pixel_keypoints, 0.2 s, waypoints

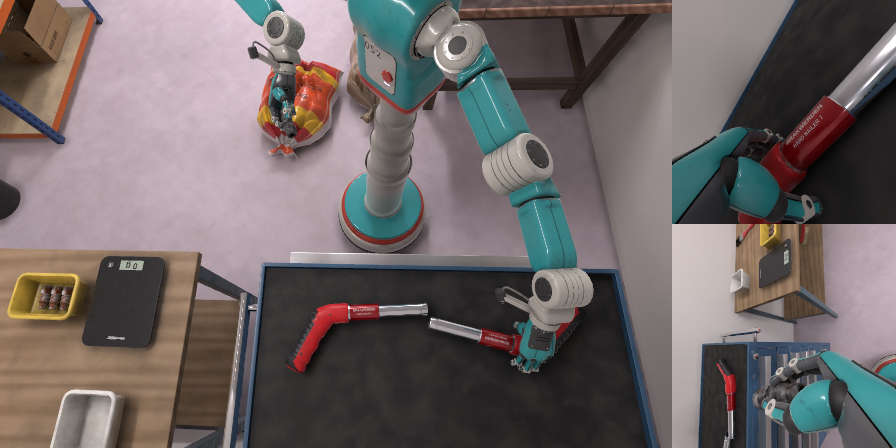R -96 -192 696, 31 89 -34, -45 45 78, 12, tips 9 20 82, 16 38 82, 4 44 82, -7 28 37, -14 28 34. L 322 215 663, 6 33 94, 16 -93 32, 52, tips 10 0 82, 14 -62 83, 2 -62 82, -8 -62 80, -18 -61 71. Camera 1685, -6 -33 -94

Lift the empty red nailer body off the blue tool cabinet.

R433274500450341506447351494t501512496i499496499m500491496r500500500l500500500 L710675501678650499678706503t500495500i500503500m500505500r500506500l500505501
